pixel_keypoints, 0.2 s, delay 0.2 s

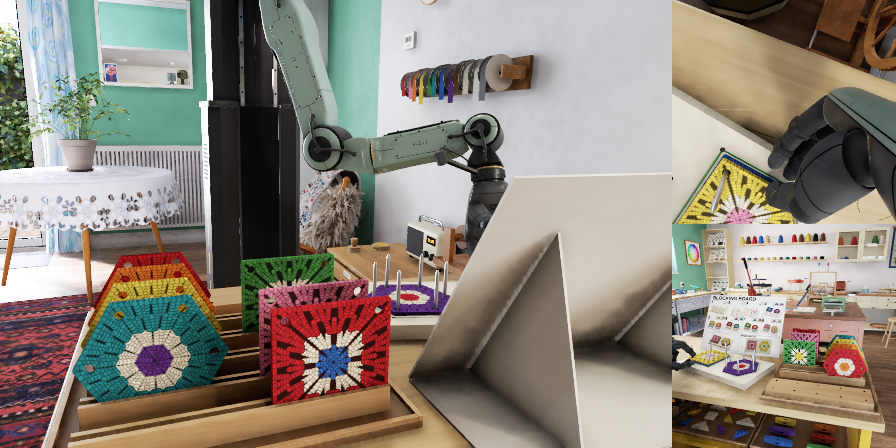R 289 69 878, 5 69 -72, 2 72 69, 12, tips 19 41 148, 31 72 150, 8 71 149, -13 49 78. Camera 304, 2 -98 -20

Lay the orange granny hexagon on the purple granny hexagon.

R640477497658533495654553499t500497500i499502500m500503500r500500501
